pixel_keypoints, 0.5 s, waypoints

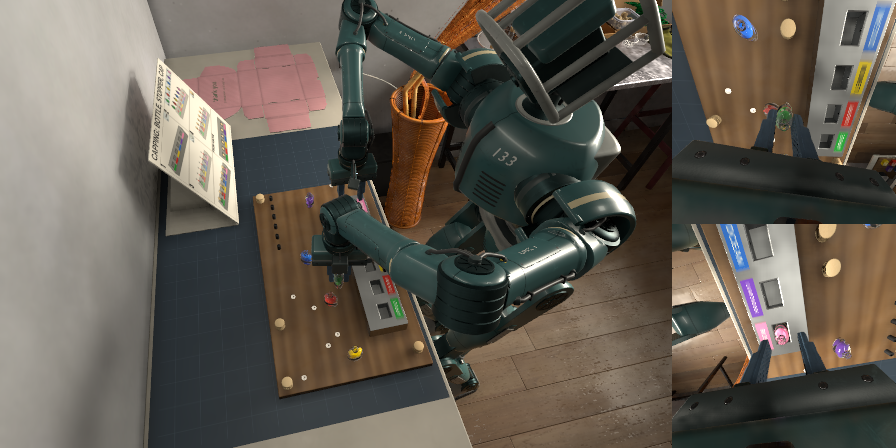R 38 -70 1110, -1 62 78, -97 18 -15, 38. L 6 113 949, -1 62 78, 100 0 1, 21. Base. Camera 914, 0 -62 -78

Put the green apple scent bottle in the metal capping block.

R488440436498482449481501433 L552561465550606469542609467 B500500500
